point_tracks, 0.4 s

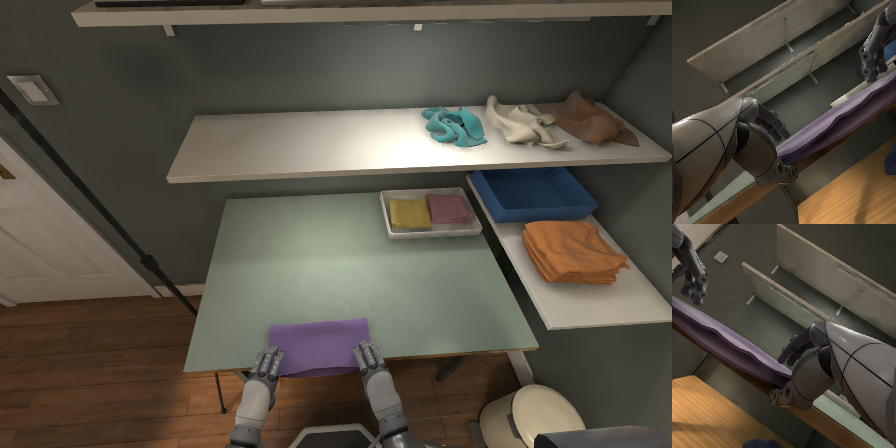R 66 357 761, -22 -17 96, -18 -96 -21, 45, tips 14 21 134, 25 78 136, 6 85 135, -11 80 132. L -152 367 751, 13 -19 97, -10 97 20, 47, tips 14 -20 134, 25 -80 136, 7 -86 135, -12 -80 131. Base. Camera 1623, 0 -65 -76
0: (376.7, 392.6, 0.645)
1: (362.1, 369.5, 0.767)
2: (358.1, 348.4, 0.754)
3: (0.014, 0.021, 0.134)
4: (0.025, 0.078, 0.136)
5: (0.006, 0.085, 0.135)
6: (-0.011, 0.080, 0.132)
10: (258.1, 401.2, 0.635)
11: (275.5, 376.0, 0.758)
12: (277.0, 353.4, 0.745)
13: (0.014, -0.020, 0.134)
14: (0.025, -0.080, 0.136)
15: (0.007, -0.086, 0.135)
16: (-0.012, -0.080, 0.131)
base: (0.000, 0.000, 0.000)

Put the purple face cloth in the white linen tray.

0: (377.2, 390.5, 0.636)
1: (362.2, 366.6, 0.758)
2: (358.5, 346.9, 0.745)
3: (0.014, 0.025, 0.133)
4: (0.025, 0.075, 0.135)
5: (0.006, 0.082, 0.135)
6: (-0.011, 0.076, 0.132)
10: (256.5, 399.2, 0.625)
11: (274.4, 372.9, 0.748)
12: (275.7, 352.2, 0.736)
13: (0.014, -0.024, 0.134)
14: (0.025, -0.076, 0.135)
15: (0.007, -0.082, 0.135)
16: (-0.012, -0.076, 0.131)
